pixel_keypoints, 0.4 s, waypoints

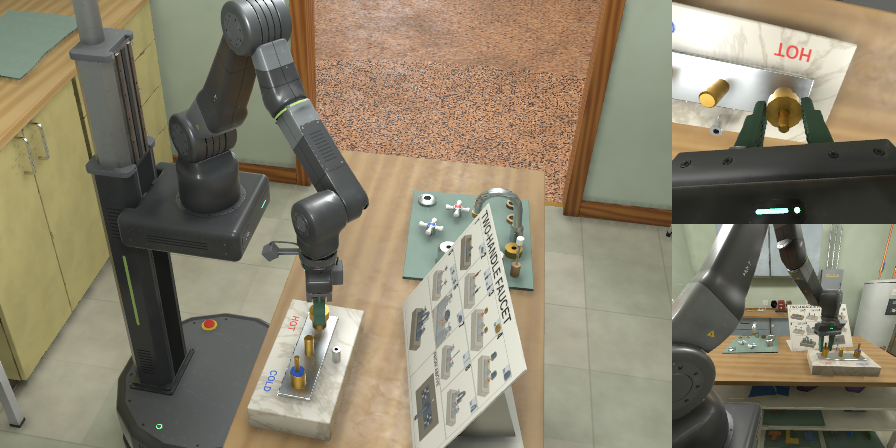R -32 166 1556, 0 79 61, -5 -61 79, 37. Base. Camera 1171, 0 -79 -61

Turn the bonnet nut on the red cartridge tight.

R481556500473636507492620493 B500500500
